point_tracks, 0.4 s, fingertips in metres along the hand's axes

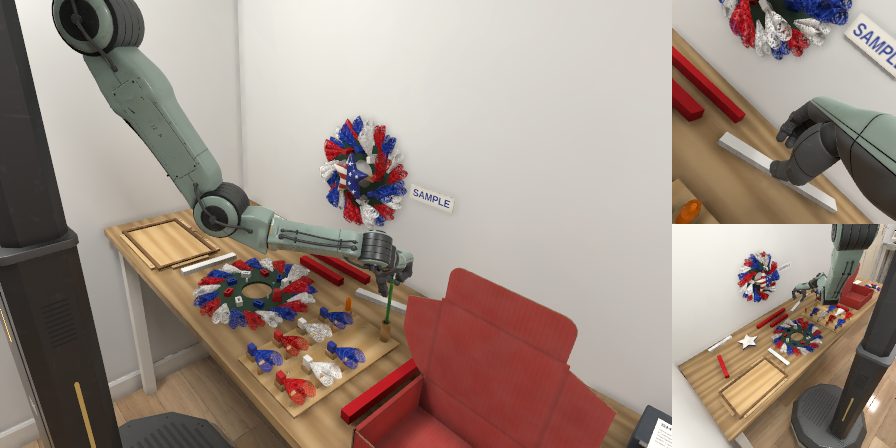R 147 168 1114, 6 80 60, 52 -54 67, 34, tips 20 30 149, 31 82 150, 8 83 150, -13 49 79. Camera 1479, 6 -91 -41
0: (389.2, 250.9, 1.042)
1: (384.2, 290.4, 1.096)
2: (392.5, 277.9, 1.132)
3 thumb: (0.020, 0.030, 0.149)
4 index: (0.031, 0.082, 0.150)
5 middle: (0.008, 0.083, 0.150)
6 ring: (-0.013, 0.049, 0.079)

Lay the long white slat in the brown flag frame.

0: (389.4, 252.3, 1.043)
1: (384.5, 291.7, 1.097)
2: (392.8, 279.2, 1.132)
3 thumb: (0.020, 0.030, 0.148)
